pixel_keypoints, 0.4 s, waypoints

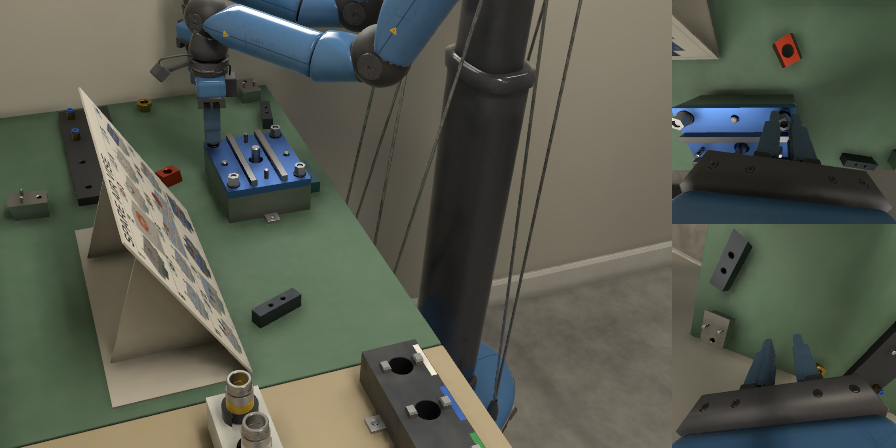R -274 -306 1731, -4 82 58, -53 47 -71, 27. L -226 -168 1539, -4 82 57, -17 -57 80, 16. Base. Camera 1711, 4 -82 -58

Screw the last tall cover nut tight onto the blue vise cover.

R364196500 L374273500378354503375372497 B500500500
